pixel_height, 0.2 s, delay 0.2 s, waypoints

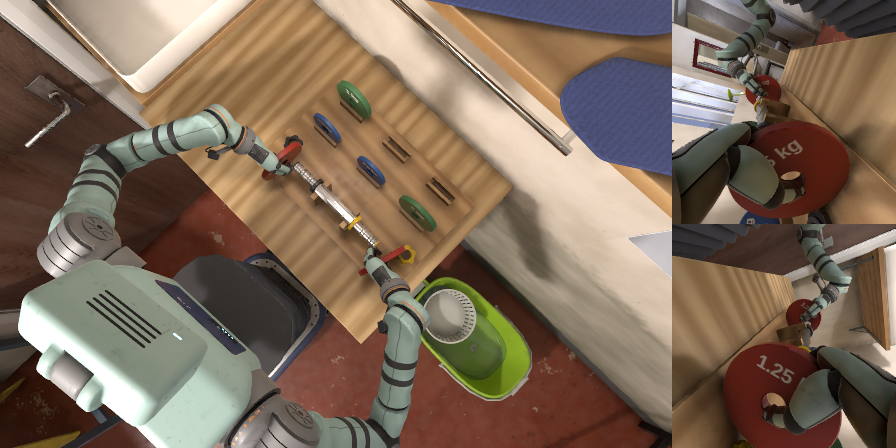R 94 993 57, 21 90 39, -70 -14 70, 21, tips 12 21 104, 18 57 106, 4 51 104. L -147 995 299, 39 90 21, -70 13 70, 21, tips 13 -22 104, 18 -57 105, 6 -53 104. Base. Camera 1067, -1 99 14, 100 1 0

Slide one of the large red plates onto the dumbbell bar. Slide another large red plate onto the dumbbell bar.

R379258074500500500506t500499500i500501500m499511502 L282162073500500500505t500501500i500499500m497492501 B501500500
